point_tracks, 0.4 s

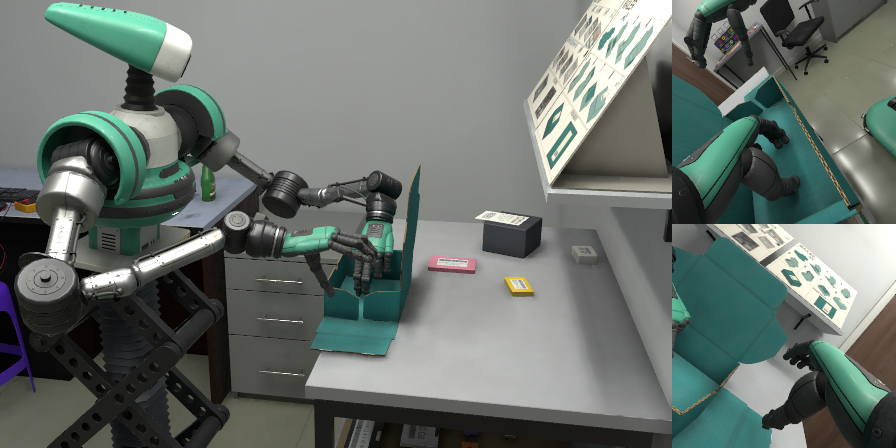R 27 91 1377, 64 74 21, 76 -61 -22, 88, tips 15 -4 125, 21 99 125, 4 99 125, -12 99 122, -28 98 106. L 64 130 1623, -3 95 30, 21 -29 93, 51, tips 15 -14 124, 24 -80 125, 6 -80 125, -10 -40 66, -21 -39 60. Base. Camera 636, -1 -95 -30
0: (307.1, 224.4, 1.352)
1: (327.4, 290.0, 1.388)
2: (372.8, 254.9, 1.365)
3: (0.015, -0.004, 0.125)
4: (0.021, 0.099, 0.125)
5: (0.004, 0.099, 0.125)
6: (-0.012, 0.099, 0.122)
7: (-0.028, 0.098, 0.106)
10: (366.9, 230.7, 1.587)
11: (367.6, 277.6, 1.656)
12: (361.7, 289.7, 1.590)
13: (0.015, -0.014, 0.124)
14: (0.024, -0.080, 0.125)
15: (0.006, -0.080, 0.125)
16: (-0.010, -0.040, 0.066)
17: (-0.021, -0.039, 0.060)
base: (0.000, 0.000, 0.000)

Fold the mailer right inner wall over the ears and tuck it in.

0: (277.5, 258.2, 1.362)
1: (301.1, 322.5, 1.395)
2: (343.9, 287.6, 1.364)
5: (0.004, 0.098, 0.125)
6: (-0.012, 0.100, 0.122)
7: (-0.028, 0.099, 0.105)
10: (367.0, 233.9, 1.588)
11: (367.3, 279.6, 1.661)
12: (361.1, 293.0, 1.592)
13: (0.015, -0.013, 0.124)
15: (0.007, -0.085, 0.128)
